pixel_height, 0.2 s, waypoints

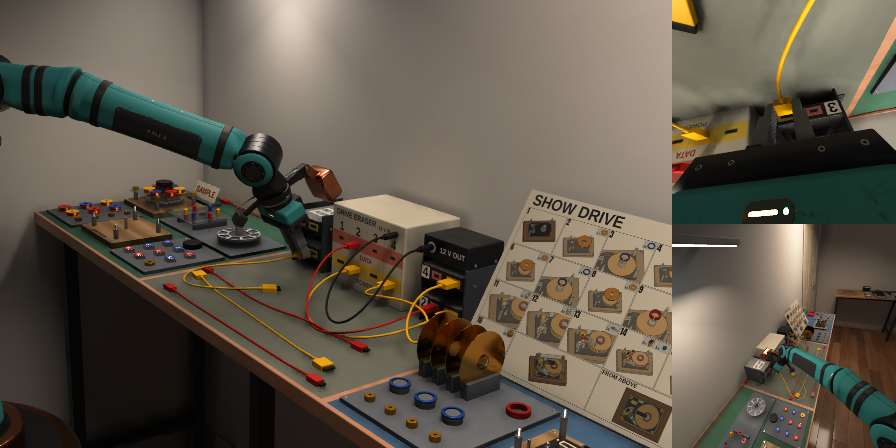R -57 524 1683, 37 89 27, -60 0 80, 22. Camera 576, 1 27 96, 100 -3 0

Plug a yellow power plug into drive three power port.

R301248052500500500478
